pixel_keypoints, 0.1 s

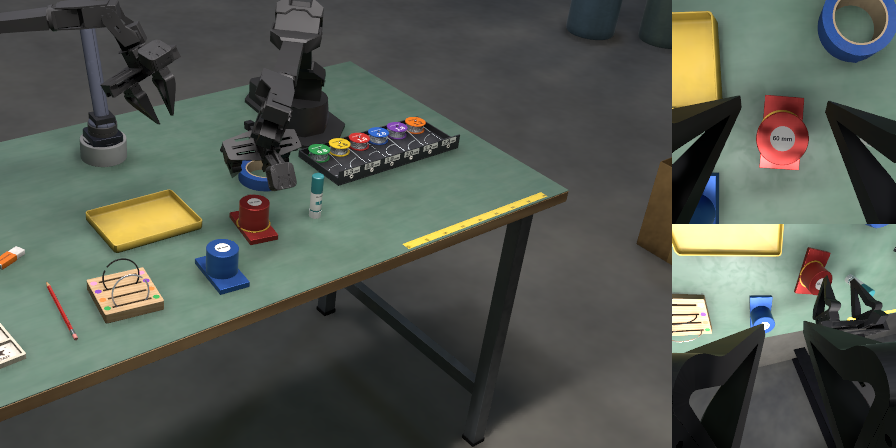R -315 -200 1816, 38 82 43, 70 -55 45, 30. L -170 -103 1952, -31 48 82, 88 -19 44, 66. Camera 1089, 8 -84 -54

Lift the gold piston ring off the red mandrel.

R309243508336337506354313506 L431392502435430503395441503
